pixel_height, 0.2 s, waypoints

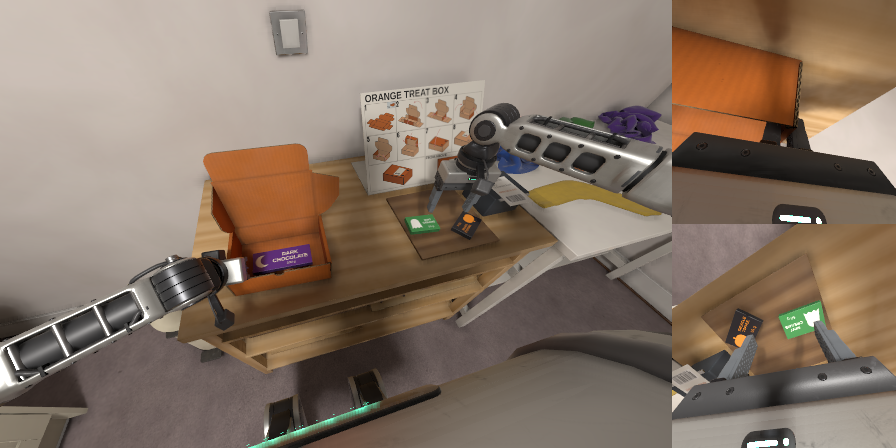R 284 403 396, 0 100 0, -100 0 -2, 80. L -245 474 260, -12 82 56, -98 0 -21, 9. Base. Head -15 50. Camera 516, 0 77 64, 100 0 0

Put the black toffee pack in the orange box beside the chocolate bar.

R463207096500540500500 L233270034500500500491 B500500500
